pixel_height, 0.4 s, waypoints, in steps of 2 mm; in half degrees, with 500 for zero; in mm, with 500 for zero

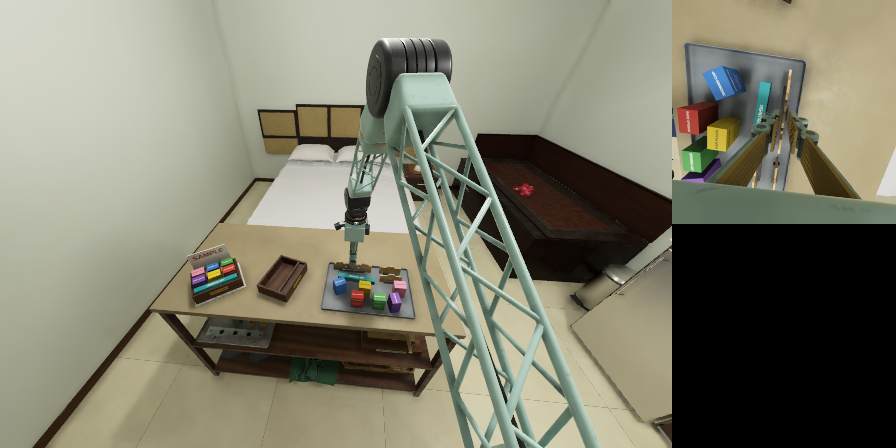R 80 780 730, 0 100 0, 11 0 99, 17. Camera 1665, 0 61 79, 100 0 0

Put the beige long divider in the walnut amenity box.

R352263427499501500500
